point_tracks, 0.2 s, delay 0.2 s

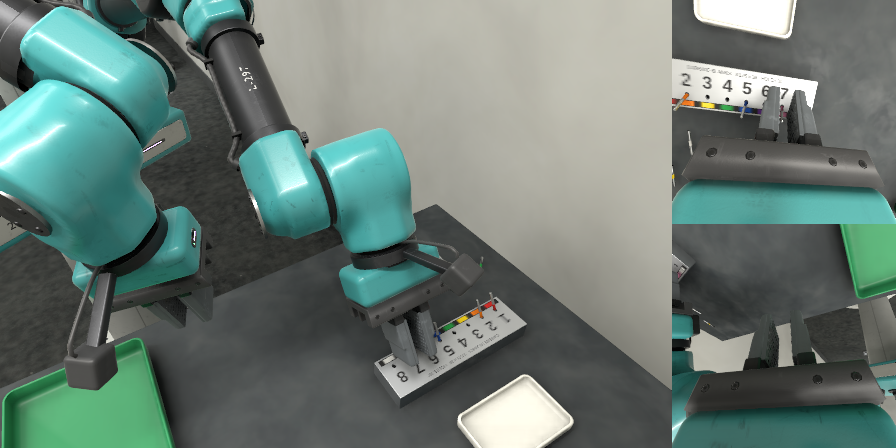R -142 76 448, 24 61 76, -96 26 9, 17. L 82 129 494, 30 93 20, -87 35 -34, 13. Camera 467, -6 -77 -64
0: (114.6, 227.6, 0.357)
1: (206.5, 296.7, 0.447)
2: (171.1, 306.1, 0.450)
10: (380.3, 240.2, 0.470)
11: (398.8, 350.6, 0.488)
12: (423.9, 337.1, 0.499)

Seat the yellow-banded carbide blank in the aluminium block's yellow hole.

0: (124.6, 222.7, 0.361)
1: (213.1, 293.3, 0.450)
2: (177.9, 302.9, 0.453)
10: (381.8, 215.3, 0.463)
11: (398.7, 329.7, 0.479)
12: (427.1, 315.0, 0.492)
